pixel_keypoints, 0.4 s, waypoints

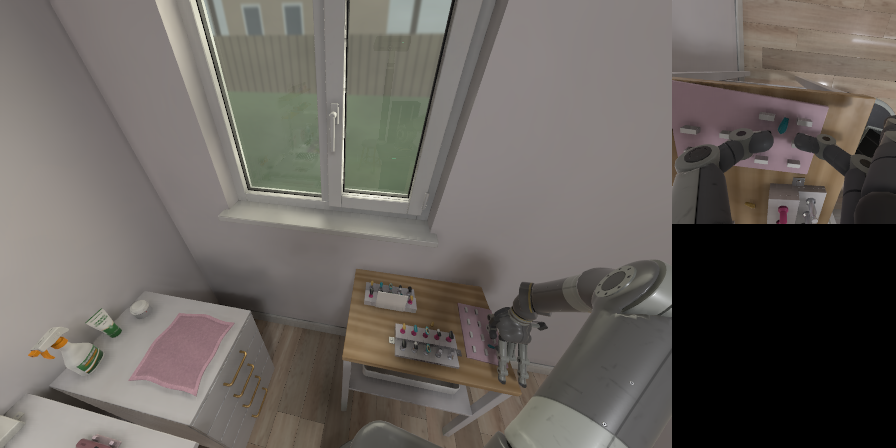R 583 438 823, 0 80 61, -15 60 -79, 24, tips 0 -25 158, 30 125 157, 0 23 160, -30 125 157. Base. Camera 892, 0 -79 -62

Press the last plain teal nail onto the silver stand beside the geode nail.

R669656519652674511655687523t500506500i500500500m500493500r500499501 B500500500
